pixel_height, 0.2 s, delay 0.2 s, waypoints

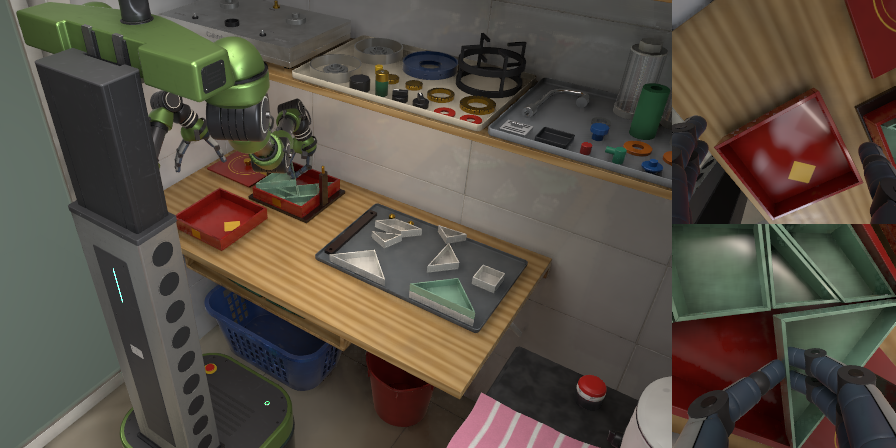R -151 1119 1834, -30 95 -6, -94 -30 -16, 0, tips 0 -6 144, 12 8 146, -12 7 147. L -447 1007 1723, 0 100 0, 94 0 33, 126, tips 0 75 145, 12 -74 147, -12 -74 147. Base. Camera 1183, 0 59 81, 100 1 0

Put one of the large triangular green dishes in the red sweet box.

R294176048499500499500t500521488i500479489m500478488 L200161177500500500500 B500500500
